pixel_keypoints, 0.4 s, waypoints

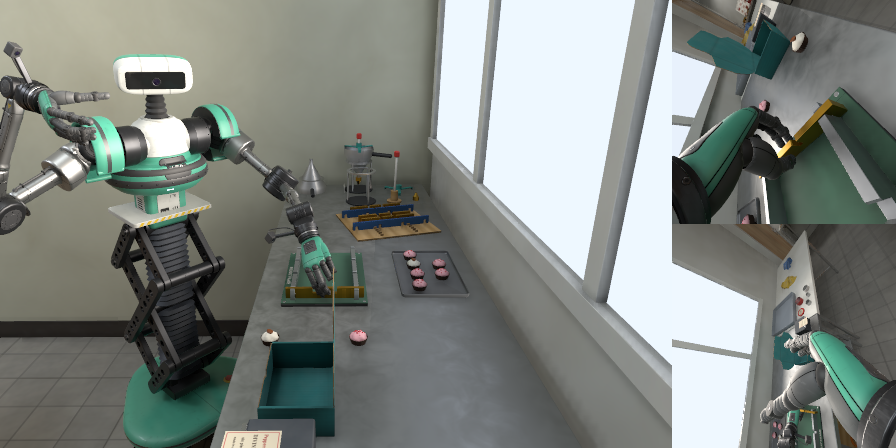R -501 -239 1045, 100 1 8, 6 69 -72, 96, tips 15 -12 123, 21 106 124, 4 106 125, -13 107 122, -28 104 102. L -31 173 1333, 42 87 26, -2 -28 96, 17, tips 15 -31 125, 24 -63 125, 7 -63 126, -10 -40 66, -22 -40 58. Base. Camera 660, 0 -94 -35

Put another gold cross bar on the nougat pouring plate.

R202325500270307500253350500 L468515497t500500500i499499500m500500499r500500500l501500501 B500500500
